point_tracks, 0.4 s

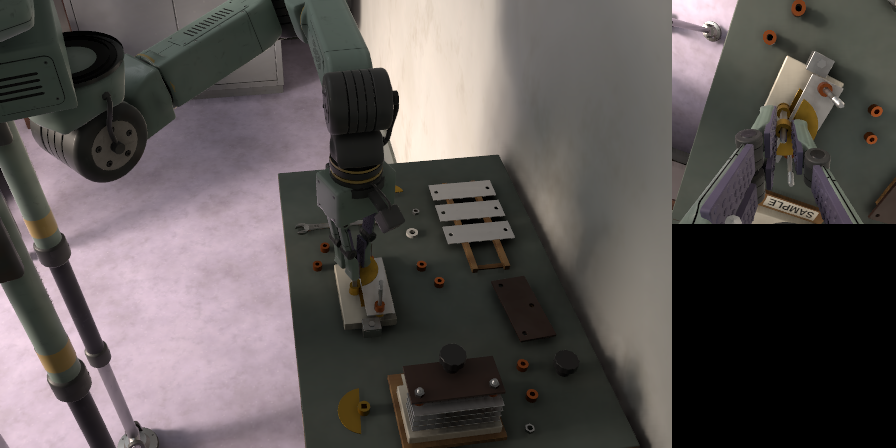R 26 45 923, 1 73 69, 85 -37 38, 13. Base. Camera 1528, -1 -73 -69
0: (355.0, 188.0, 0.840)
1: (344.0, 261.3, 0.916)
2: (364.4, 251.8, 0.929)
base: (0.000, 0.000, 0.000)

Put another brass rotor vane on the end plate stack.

0: (354.9, 194.9, 0.848)
1: (345.1, 266.5, 0.925)
2: (363.1, 258.1, 0.936)
